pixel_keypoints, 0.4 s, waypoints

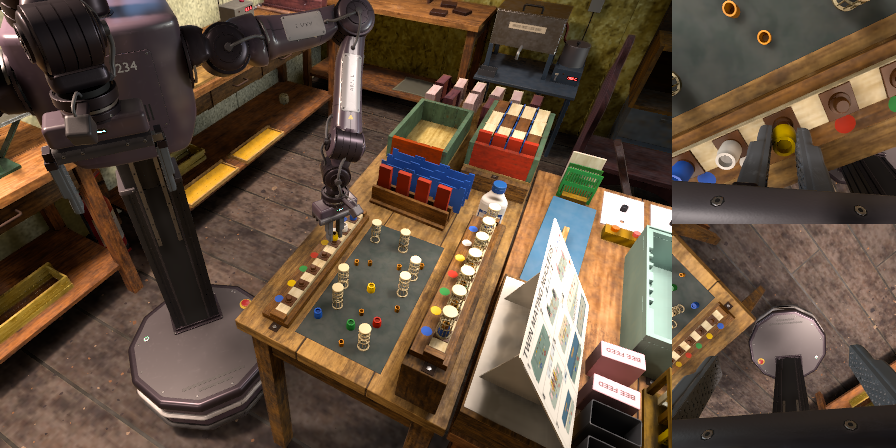R -292 -45 589, -2 74 68, -90 28 -33, 110. L -5 28 1157, -2 74 68, -85 34 -39, 19. Base. Camera 864, 2 -74 -68

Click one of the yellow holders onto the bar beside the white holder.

R258333500338433500238469500 L498469508493522509502516506 B500500500
